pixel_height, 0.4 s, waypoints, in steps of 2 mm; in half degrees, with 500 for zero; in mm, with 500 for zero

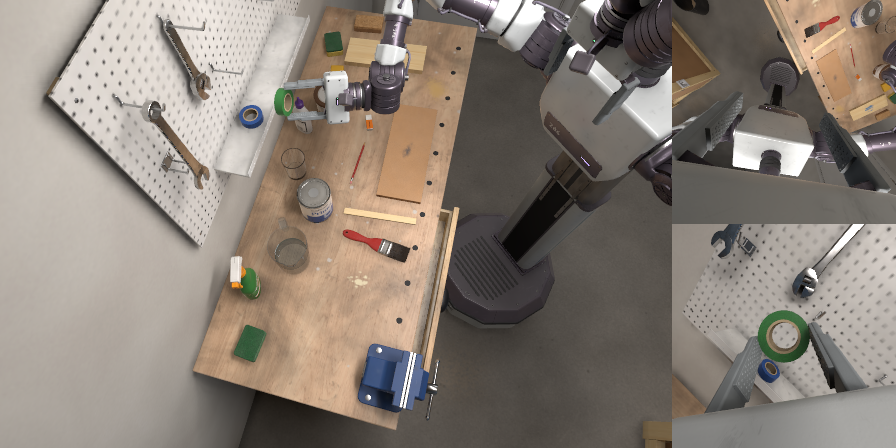R -168 850 661, -99 -7 -10, 0 -83 55, 60. L 342 611 473, 0 100 0, -50 0 87, 104. Camera 2277, -6 92 38, 100 7 0

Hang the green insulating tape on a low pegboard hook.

R273074740506500519491 L575089833
